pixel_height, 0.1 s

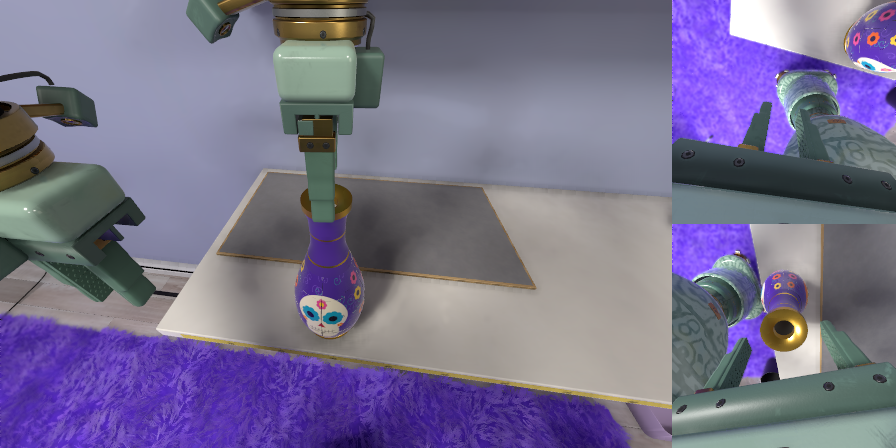R -10 141 211, 0 100 0, 3 0 100, 84. L -202 195 115, 0 100 -1, 99 0 -11, 30. Base. Camera 463, 0 70 72, 100 0 0

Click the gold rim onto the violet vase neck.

R324149357500500500500 L117287268 B500500500
